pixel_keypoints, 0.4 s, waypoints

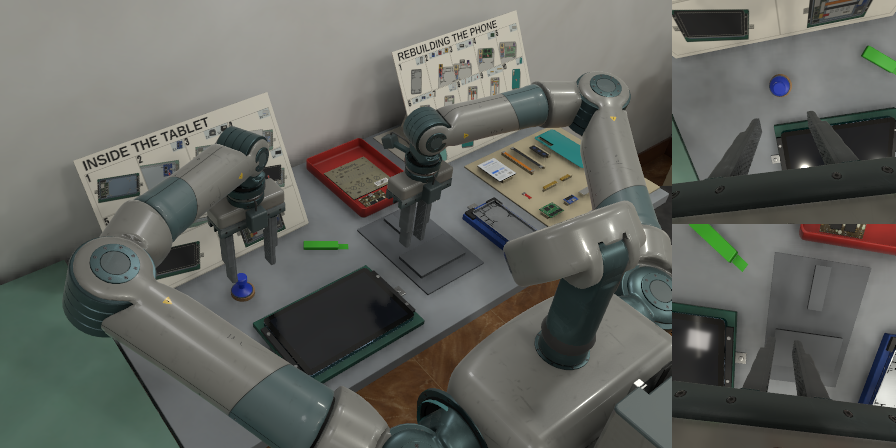R 156 25 1413, -3 75 67, 81 -37 46, 27. L -157 77 1273, -2 74 67, 81 -38 45, 70. Camera 1022, 3 -75 -66

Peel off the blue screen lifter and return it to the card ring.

R581449500 L413487494438546494395575493
